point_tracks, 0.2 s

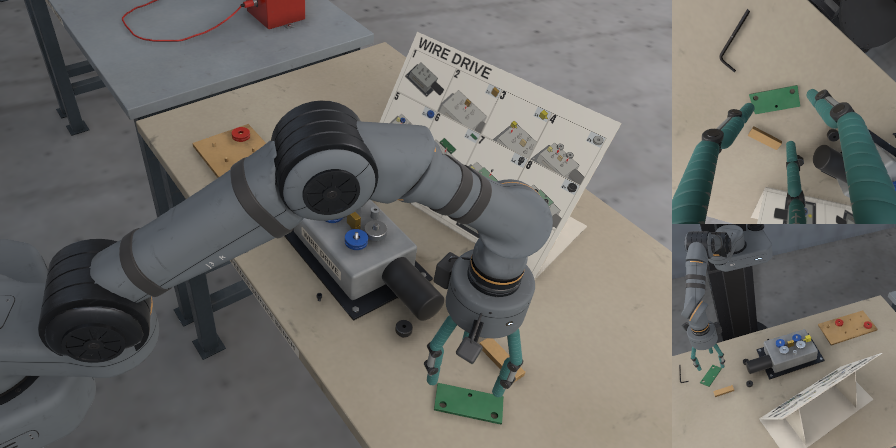R 186 204 927, -2 71 71, -95 21 -25, 90. Base. Camera 877, 2 -71 -70
0: (481.0, 314.8, 0.842)
1: (499.8, 356.1, 0.940)
2: (430.5, 376.7, 0.913)
base: (0.000, 0.000, 0.000)

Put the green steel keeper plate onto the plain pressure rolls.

0: (488.7, 330.5, 0.842)
1: (507.4, 371.5, 0.939)
2: (437.5, 391.0, 0.914)
